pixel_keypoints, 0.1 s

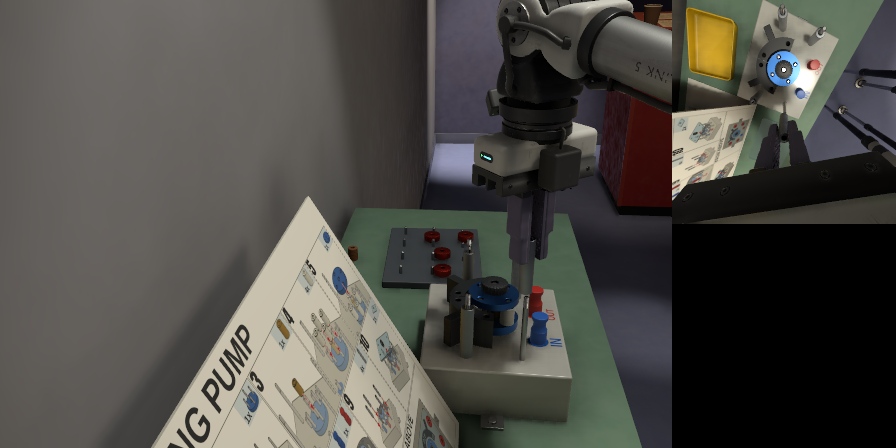R 195 24 676, 5 92 40, 91 -21 36, 13. Base. Camera 1348, -5 -91 -40

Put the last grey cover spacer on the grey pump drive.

R698364502683538505699532498 B500500500
